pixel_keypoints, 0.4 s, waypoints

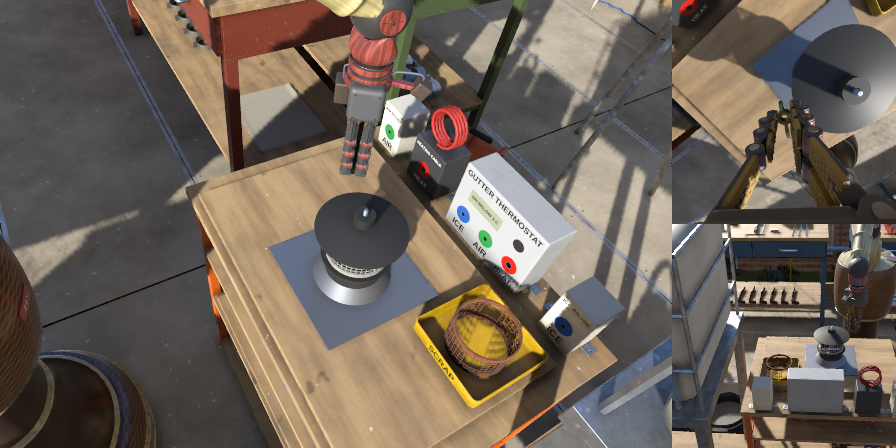R 32 -109 861, -9 62 78, -8 78 -62, 15. Camera 1580, 10 -62 -78

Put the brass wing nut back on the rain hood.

R543348403530429409531443419
